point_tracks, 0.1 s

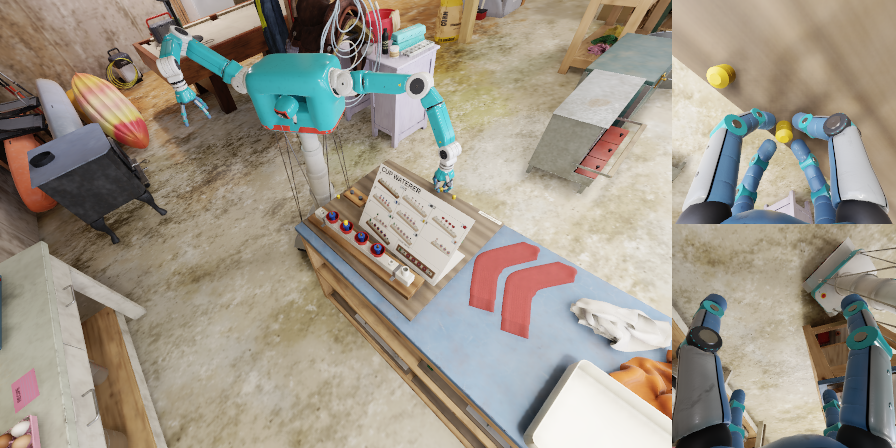R -648 -505 1300, 15 62 77, 93 18 -32, 126, tips 0 -73 123, 72 0 123, 0 72 123, -72 0 123. L 501 -170 1331, 13 62 77, -74 58 -34, 27, tips 0 20 123, 20 0 124, 0 -20 123, -19 0 123. Base. Camera 1849, -14 -61 -78
0: (180.9, 88.6, 1.208)
1: (183.7, 113.4, 1.324)
2: (207.9, 115.1, 1.277)
3: (0.000, -0.073, 0.123)
4: (0.072, 0.000, 0.123)
5: (0.000, 0.072, 0.123)
6: (-0.072, 0.000, 0.123)
10: (444.7, 167.6, 1.238)
11: (437.3, 189.8, 1.323)
12: (443.3, 184.6, 1.339)
13: (0.000, 0.020, 0.123)
14: (0.020, 0.000, 0.124)
15: (0.000, -0.020, 0.123)
16: (-0.019, 0.000, 0.123)
base: (0.000, 0.000, 0.000)

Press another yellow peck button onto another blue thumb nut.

10: (444.7, 167.6, 1.238)
11: (437.6, 189.5, 1.324)
12: (443.0, 184.8, 1.338)
13: (0.000, 0.015, 0.123)
14: (0.015, 0.000, 0.124)
15: (0.000, -0.016, 0.123)
16: (-0.016, 0.000, 0.123)
